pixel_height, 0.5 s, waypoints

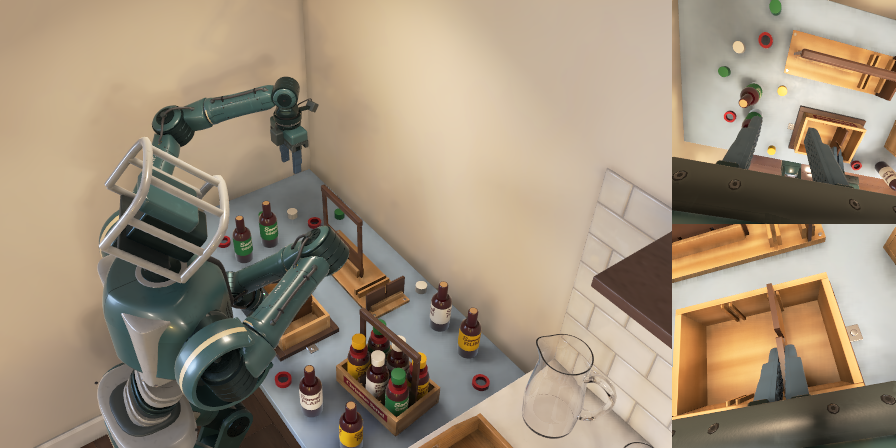R -161 1376 1231, 52 79 33, 54 0 -84, 5. L -137 1115 1512, 0 100 1, 55 0 -84, 50. Base. Camera 1440, -1 66 75, 100 2 0

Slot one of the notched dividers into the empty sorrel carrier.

R282312060500500500513 L291163323500500499500 B500500500
